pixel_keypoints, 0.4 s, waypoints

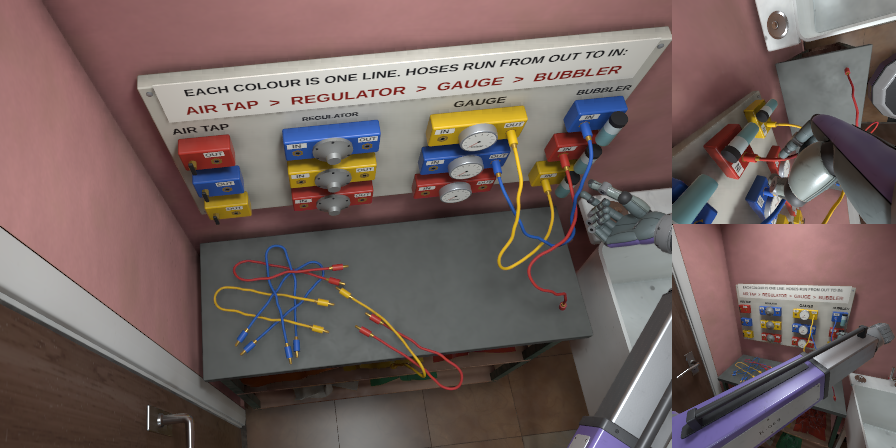R 447 -56 1033, -72 -63 28, 0 40 92, 10, tips 15 27 122, 15 68 123, 7 36 86, -9 31 78, -18 32 71. Base. Camera 1277, 0 -40 -92

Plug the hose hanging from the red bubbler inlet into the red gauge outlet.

R813517496758445493750459498t500500500i499501500m500500499r500501500l500501500 B500500500
